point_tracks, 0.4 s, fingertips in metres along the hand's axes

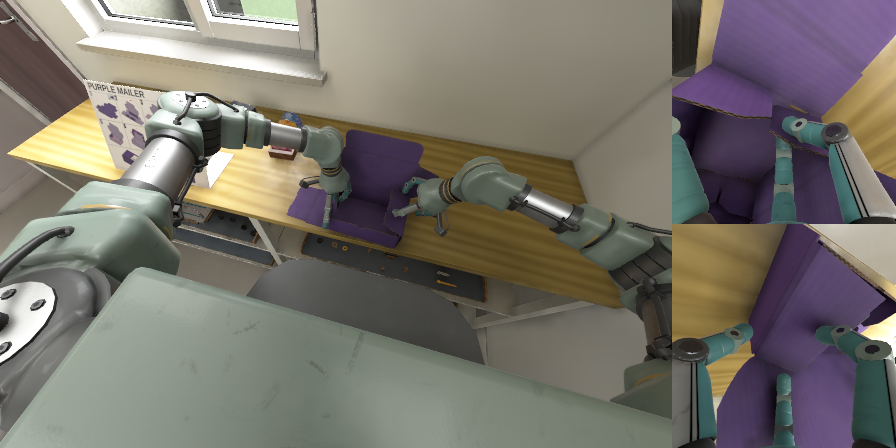R 214 -56 669, -34 13 93, -84 -49 -24, 74, tips 0 -45 147, 37 25 147, -39 22 147. L 6 -84 760, 12 46 88, -66 -62 42, 73, tips 0 7 145, 102 -59 122, -8 -5 146. Base. Head 15 59. Camera 659, 0 -51 -86
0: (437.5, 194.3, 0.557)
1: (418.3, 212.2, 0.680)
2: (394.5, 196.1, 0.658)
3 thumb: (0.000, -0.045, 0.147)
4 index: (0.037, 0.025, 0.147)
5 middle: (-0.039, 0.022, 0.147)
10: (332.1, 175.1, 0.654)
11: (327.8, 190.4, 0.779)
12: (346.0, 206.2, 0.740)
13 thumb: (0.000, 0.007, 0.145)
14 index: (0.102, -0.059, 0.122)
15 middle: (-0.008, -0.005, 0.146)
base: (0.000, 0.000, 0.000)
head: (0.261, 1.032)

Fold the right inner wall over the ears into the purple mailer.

0: (441.8, 198.9, 0.585)
1: (414.0, 217.3, 0.702)
2: (396.4, 195.2, 0.670)
4 index: (0.041, 0.027, 0.147)
10: (331.6, 176.7, 0.660)
11: (328.9, 192.5, 0.782)
12: (344.0, 205.8, 0.750)
13 thumb: (0.000, 0.002, 0.142)
14 index: (0.101, -0.058, 0.123)
15 middle: (0.002, 0.005, 0.139)
head: (0.259, 1.032)
